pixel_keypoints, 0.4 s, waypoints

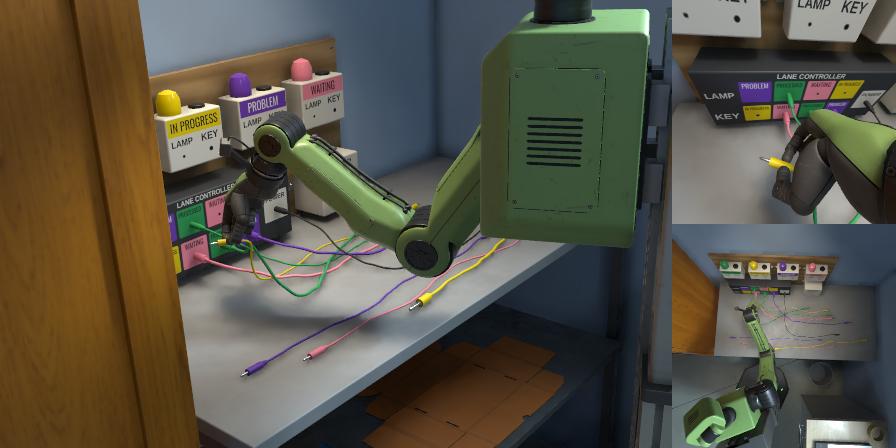R -181 39 1387, -23 97 2, -33 -10 94, 0, tips 18 35 106, 19 55 108, 7 45 63, -10 43 56. Base. Camera 1455, -6 -93 -36

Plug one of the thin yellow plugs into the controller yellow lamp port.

R421430504404533504403531504t501504498i500497499m500500502r500499500
